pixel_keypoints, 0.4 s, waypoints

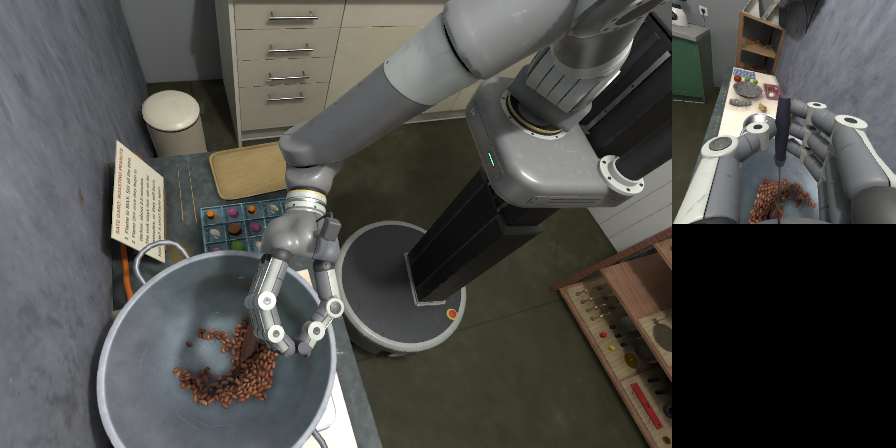R -60 155 500, -8 96 -26, -90 -18 -40, 10, tips 0 -19 176, 30 14 177, 0 14 177, -30 13 178. Base. Camera 950, 18 -48 -86

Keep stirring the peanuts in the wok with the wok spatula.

R448534511443662488429659491t500528487i500485493m500482492r500486494
